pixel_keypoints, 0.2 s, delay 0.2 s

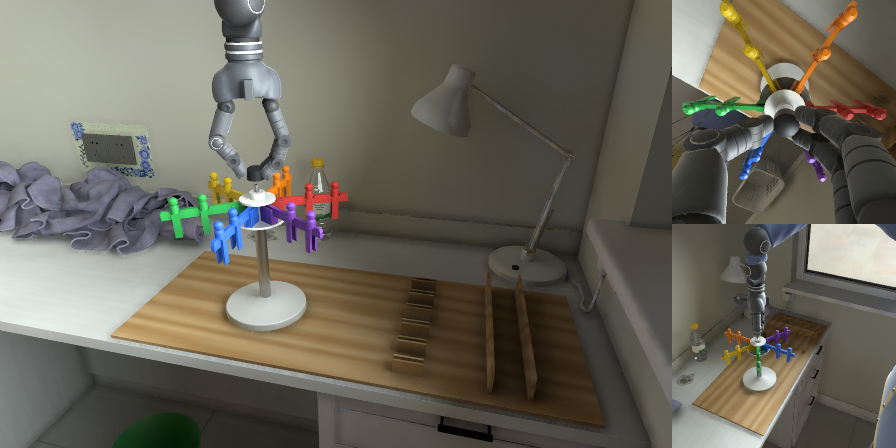R -145 -103 837, 1 91 42, 97 -10 20, 21, tips 0 -23 176, 15 21 178, -15 21 178. Base. Camera 558, -1 -91 -41

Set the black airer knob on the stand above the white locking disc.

R411319507410421508425419504t500511497i500492497m500491497 B500500500
